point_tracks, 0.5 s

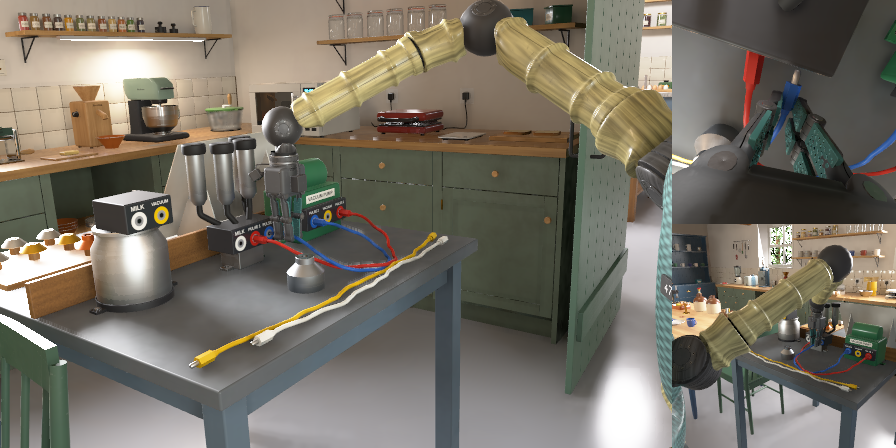R -107 16 1376, 3 97 24, 59 -22 78, 16. Camera 433, -4 -97 -25
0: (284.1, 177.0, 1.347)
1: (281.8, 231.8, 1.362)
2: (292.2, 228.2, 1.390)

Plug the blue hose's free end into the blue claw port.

0: (280.2, 176.7, 1.354)
1: (280.3, 230.5, 1.375)
2: (286.1, 228.5, 1.391)
